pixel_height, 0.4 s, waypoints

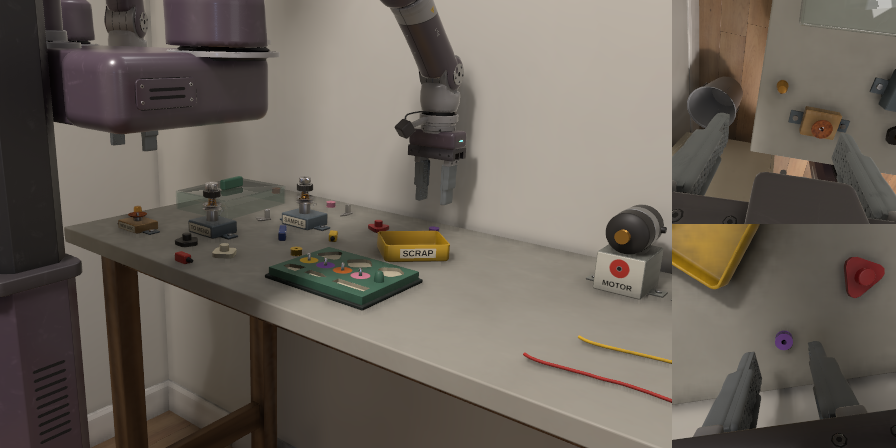R 189 281 1220, 0 100 0, -77 0 64, 43. L -390 204 1297, 0 100 -1, 78 0 -63, 94. Base. Camera 356, 1 27 96, 100 -2 0

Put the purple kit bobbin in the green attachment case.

R433225016 L132141152 B500500500
